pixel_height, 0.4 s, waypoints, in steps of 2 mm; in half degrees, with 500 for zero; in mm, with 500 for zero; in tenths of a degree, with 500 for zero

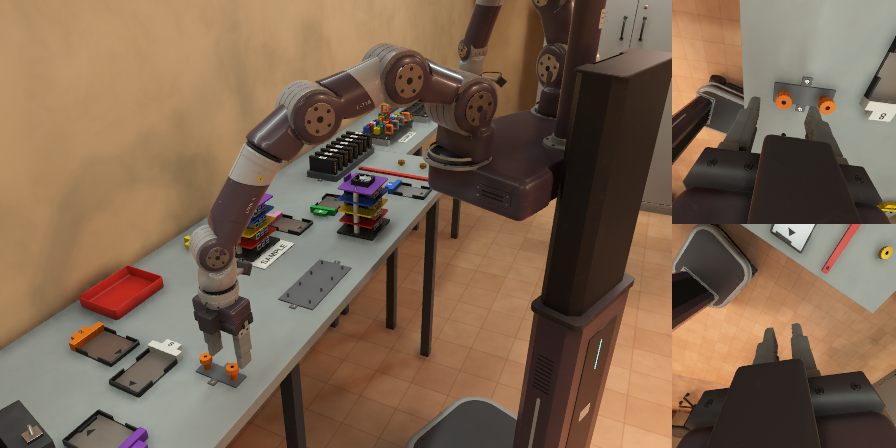R 362 536 1578, 0 100 0, -20 0 98, 21. L -221 686 799, 0 100 0, -85 0 52, 59. Base. Camera 1604, -2 47 88, 100 4 0

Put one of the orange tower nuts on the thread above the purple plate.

R466126534500500500500 L231366442500489500475
